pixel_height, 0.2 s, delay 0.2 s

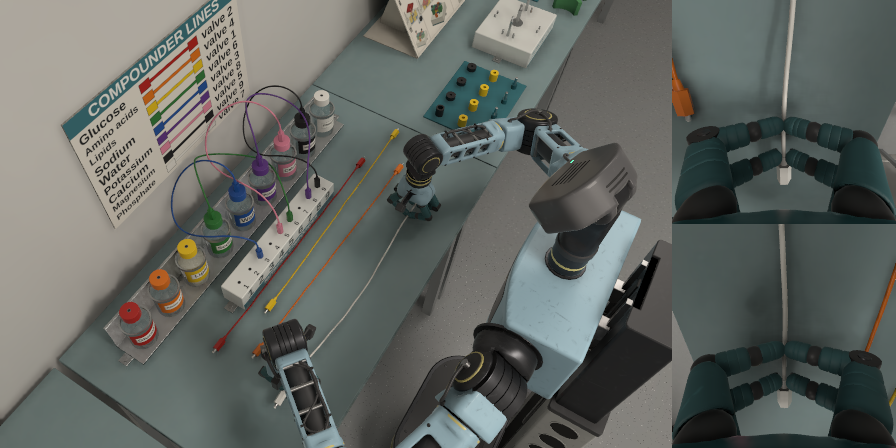R 199 1263 884, 0 100 0, -85 0 53, 0, tips 19 -7 109, 19 8 109, -19 10 109, -19 -9 109. L -82 1263 446, 0 100 0, 86 0 -51, 0, tips 19 7 109, 19 -8 110, -19 -9 109, -19 9 109. Base. Camera 1281, 1 83 56, 100 -1 0

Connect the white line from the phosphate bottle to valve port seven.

R411210022500500500500t500502498i500496498m500497498r500504497 L291382022500500500500t500498498i500504498m500504498r500496498 B500500500
